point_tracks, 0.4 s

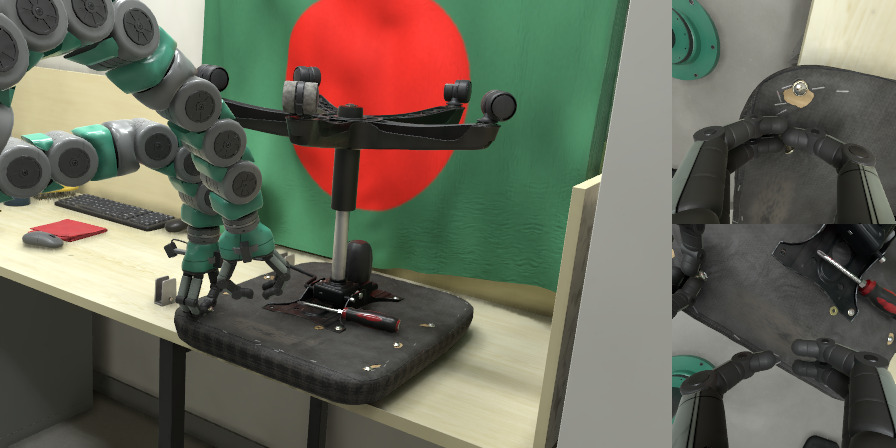R -136 128 1287, 14 85 50, 99 -17 2, 15, tips 0 -17 129, 12 15 131, -12 15 130. L -258 173 1397, -7 97 24, 42 -19 89, 0, tips 0 7 128, 12 -5 129, -12 -8 129. Camera 591, 7 -97 -25
0: (244.6, 238.0, 1.226)
1: (248.3, 296.8, 1.286)
2: (267.8, 293.4, 1.287)
3: (0.000, -0.017, 0.129)
4: (0.012, 0.015, 0.131)
5: (-0.012, 0.015, 0.130)
10: (202.2, 253.0, 1.367)
11: (203.9, 311.1, 1.405)
12: (197.8, 314.3, 1.388)
13: (0.000, 0.007, 0.128)
14: (0.012, -0.005, 0.129)
15: (-0.012, -0.008, 0.129)

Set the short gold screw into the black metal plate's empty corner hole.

0: (244.6, 238.0, 1.227)
1: (248.2, 296.8, 1.286)
2: (267.8, 293.4, 1.287)
3: (0.000, -0.016, 0.130)
10: (202.4, 245.9, 1.364)
11: (204.0, 304.3, 1.402)
12: (197.9, 307.4, 1.384)
13: (0.000, 0.006, 0.127)
14: (0.012, -0.004, 0.129)
15: (-0.012, -0.006, 0.130)
